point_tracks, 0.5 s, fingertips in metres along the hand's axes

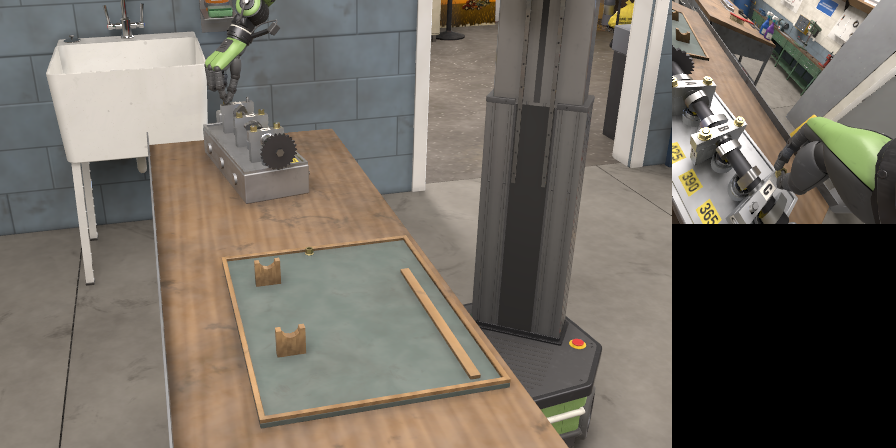R -264 -307 1919, 1 91 42, -72 30 -63, 0, tips 10 37 125, 22 54 125, 7 45 70, -10 42 62. Base. Camera 1562, -1 -90 -43
0: (222.5, 46.9, 1.869)
1: (229.4, 95.6, 1.925)
2: (222.7, 97.3, 1.913)
3 thumb: (0.010, 0.037, 0.125)
4 index: (0.022, 0.054, 0.125)
5 middle: (0.007, 0.045, 0.070)
6 ring: (-0.010, 0.042, 0.062)
base: (0.000, 0.000, 0.000)

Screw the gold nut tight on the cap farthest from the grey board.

0: (222.1, 46.9, 1.870)
1: (229.0, 95.6, 1.926)
2: (222.4, 97.3, 1.914)
3 thumb: (0.019, 0.043, 0.121)
4 index: (0.017, 0.050, 0.123)
5 middle: (0.007, 0.045, 0.069)
base: (0.000, 0.000, 0.001)
